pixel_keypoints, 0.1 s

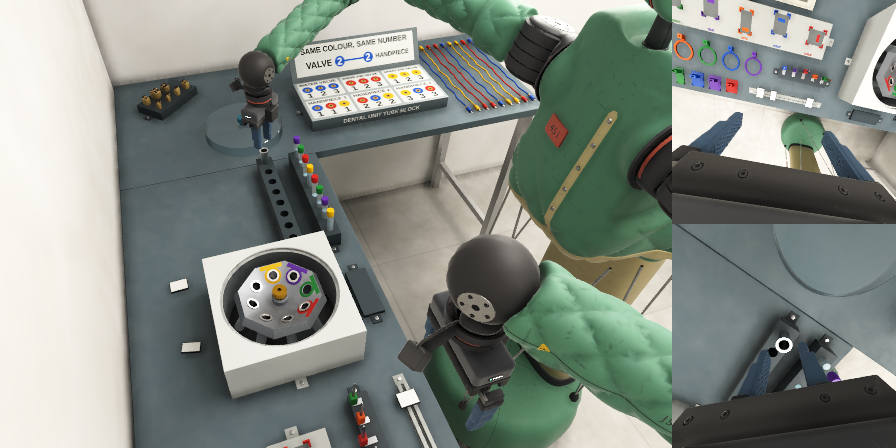R -200 -230 1349, -4 69 72, 42 -65 64, 39. L 150 197 638, -2 69 73, -31 -69 65, 110. Base. Camera 947, 2 -69 -73

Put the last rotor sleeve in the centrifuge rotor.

R423329513421393513433376512 L634654500 B500500500
